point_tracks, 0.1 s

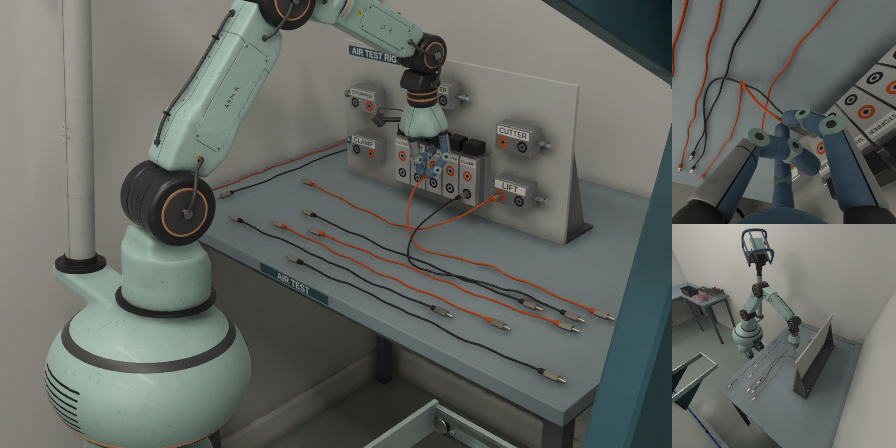R 181 -104 1703, 8 88 46, 66 -40 64, 14, tips 0 28 100, 9 1 143, -8 2 143. Base. Camera 778, -4 -90 -43
0: (422.2, 115.9, 1.647)
1: (419.1, 174.7, 1.692)
2: (429.1, 168.6, 1.714)
3: (0.000, 0.028, 0.100)
4: (0.009, 0.001, 0.143)
5: (-0.008, 0.002, 0.143)
base: (0.000, 0.000, 0.000)

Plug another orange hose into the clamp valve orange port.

0: (431.7, 121.2, 1.656)
1: (431.0, 178.0, 1.707)
2: (437.9, 174.5, 1.718)
4: (-0.002, 0.000, 0.137)
5: (0.004, 0.000, 0.136)
